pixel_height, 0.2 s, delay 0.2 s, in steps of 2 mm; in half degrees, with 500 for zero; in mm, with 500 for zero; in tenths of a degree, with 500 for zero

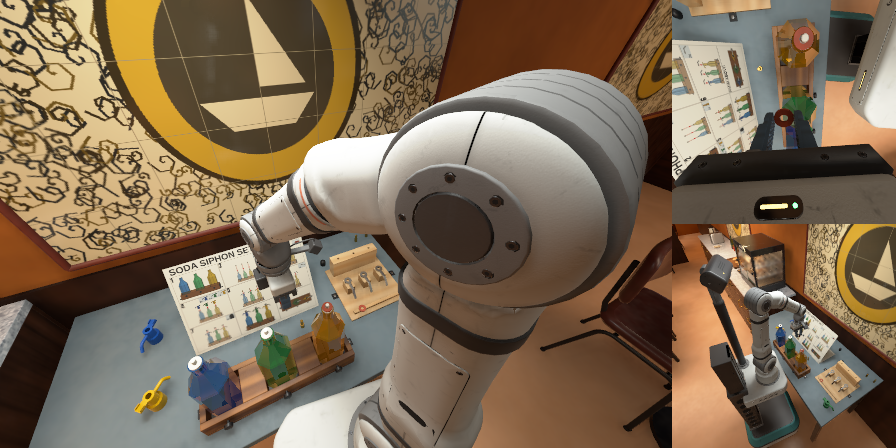R -123 512 332, 1 100 1, 43 1 -90, 26. Base. Camera 1578, 0 65 76, 100 0 0

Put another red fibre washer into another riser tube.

R264320528499500501490 B500500500
